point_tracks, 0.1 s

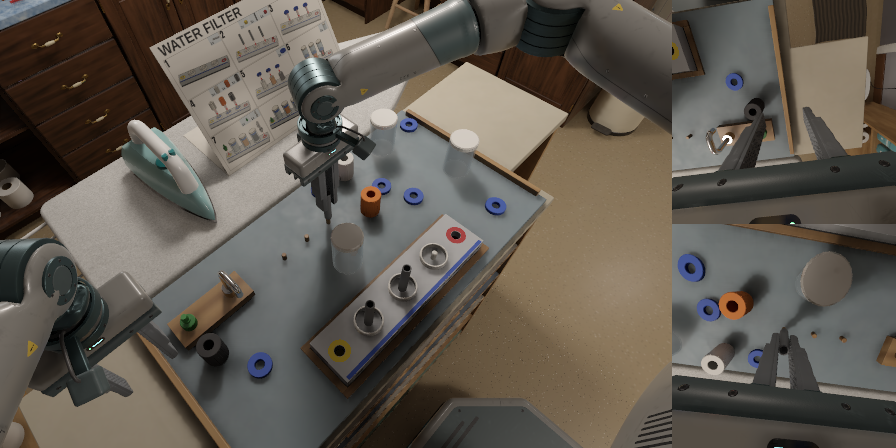R -18 -46 806, 3 55 84, -71 60 -37, 14. L -255 191 557, 3 55 83, -71 60 -37, 58. Base. Camera 738, -3 -55 -83
0: (321.9, 156.8, 0.706)
1: (332.1, 194.0, 0.812)
2: (319.2, 204.3, 0.800)
10: (99.2, 336.7, 0.457)
11: (118.0, 387.7, 0.543)
12: (169.6, 345.2, 0.571)
base: (0.000, 0.000, 0.000)

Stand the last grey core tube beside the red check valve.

0: (338.1, 143.8, 0.659)
1: (345.7, 185.8, 0.764)
2: (334.2, 195.1, 0.753)
10: (99.3, 336.7, 0.457)
11: (118.1, 387.8, 0.542)
12: (169.6, 345.3, 0.571)
